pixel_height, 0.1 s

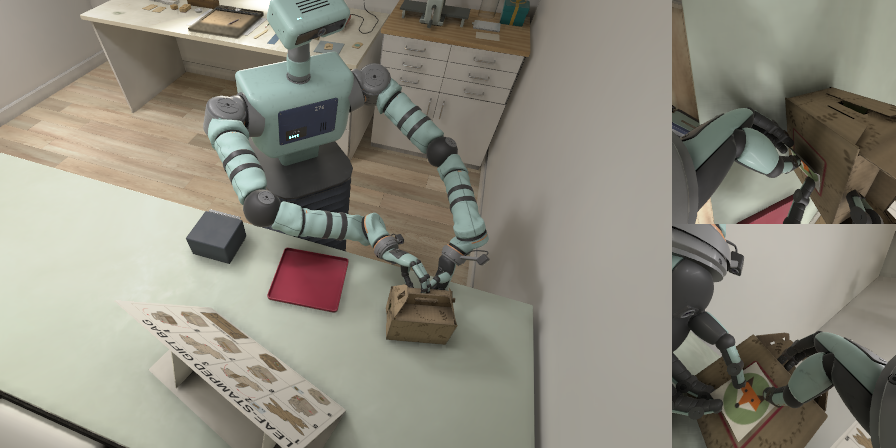R 215 772 457, 35 57 -74, 38 -81 -45, 36, tips 13 15 104, 18 64 105, 3 65 106. L 242 825 473, -79 1 -62, -9 -99 10, 14, tips 13 -26 104, 18 -52 105, 4 -52 106. Base. Camera 872, 2 76 65, 100 -2 0

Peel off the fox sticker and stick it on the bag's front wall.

R418291090490498494486t500499500i500493500m501490498 L423294046500500500501t500501501m500500500 B500500500
